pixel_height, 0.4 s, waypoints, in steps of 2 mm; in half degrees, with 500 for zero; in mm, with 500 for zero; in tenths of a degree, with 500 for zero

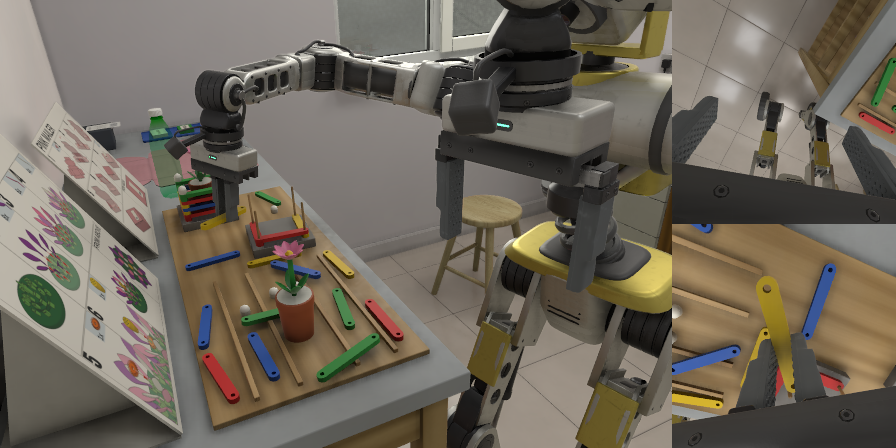R -218 343 788, -12 99 0, -83 -10 55, 14. L 128 202 358, 0 100 0, -62 0 78, 110. Base. Camera 1355, -3 43 90, 100 7 0

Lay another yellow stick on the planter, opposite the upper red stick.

R257186510497557490496 L508245576 B500500500
